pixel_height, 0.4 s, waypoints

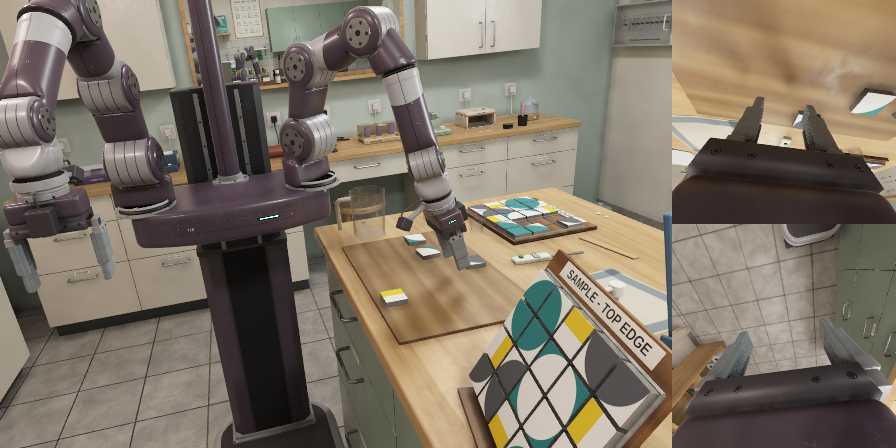R -420 283 630, 0 100 0, 97 0 23, 94. L 217 450 929, 28 96 6, -22 0 98, 54. Base. Camera 515, -3 35 93, 100 9 0

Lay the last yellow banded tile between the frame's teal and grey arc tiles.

R069274231 L398280050498501508500 B500500500
